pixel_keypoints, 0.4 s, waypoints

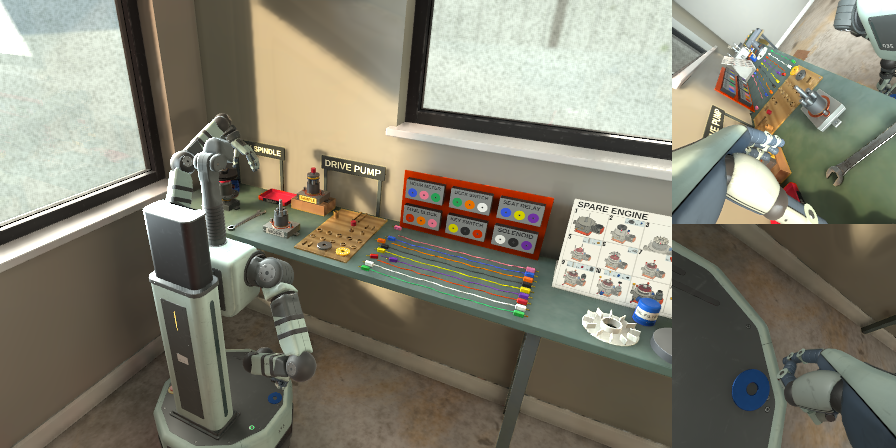R -229 624 1691, -28 91 31, 79 4 61, 0, tips 27 66 79, 24 93 102, 5 34 53, -8 32 50. L -381 -236 1870, -2 89 46, -92 -19 34, 81, tips 13 10 103, 18 -89 104, 3 -89 105, -11 -90 102. Base. Camera 1638, 2 -89 -46

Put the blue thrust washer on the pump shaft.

R444707500437748499442745500t501500501i500500500m500500500r500500500 L406372500398411500419417500 B500500500
